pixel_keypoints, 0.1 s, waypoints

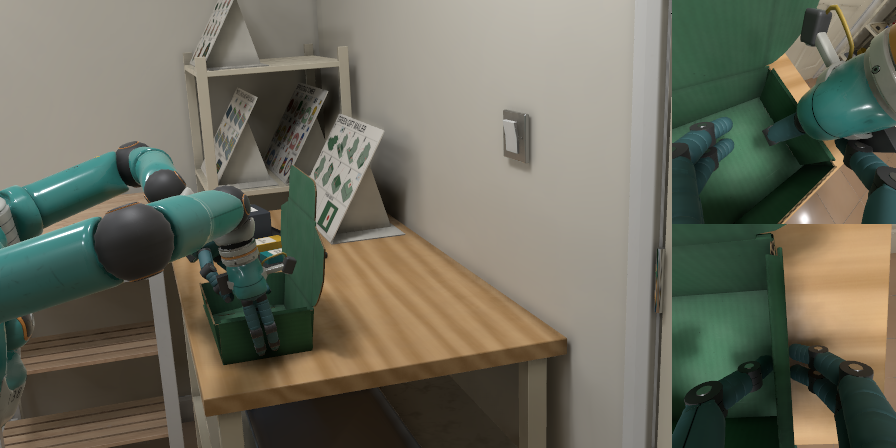R -116 193 1329, 23 93 30, 25 24 -94, 13, tips 0 -18 145, 12 12 146, -12 12 146. L -155 114 1356, 62 74 -26, -36 -3 -93, 100, tips 0 59 146, 12 -57 147, -12 -57 147. Base. Camera 539, -6 -97 -25

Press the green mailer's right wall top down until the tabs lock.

R410575501427669499431678502t500501499i500499500m500499499 L367520501390603499423598503t500500500m500499500 B500500500
